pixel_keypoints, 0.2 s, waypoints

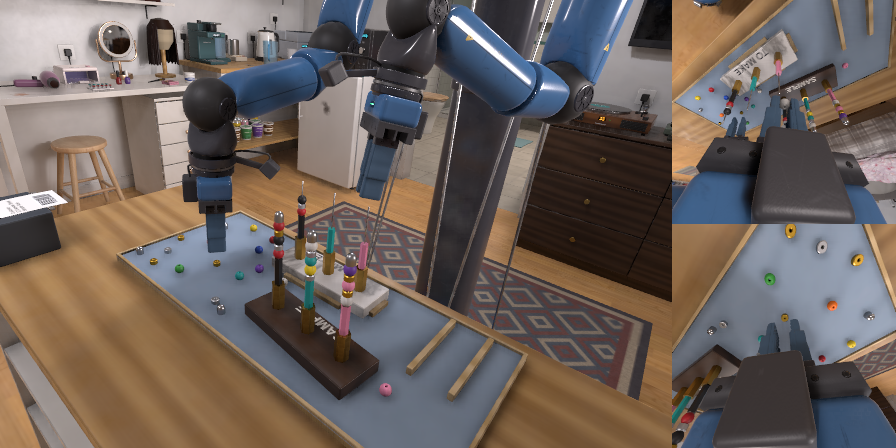R -201 28 682, -9 89 45, -30 -45 84, 19. L 46 -50 557, -23 92 33, 14 37 -92, 14. Base. Camera 404, 7 -89 -45

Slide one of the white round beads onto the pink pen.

R372434508377543508377526508 L554313512533449514528439506 B500500500
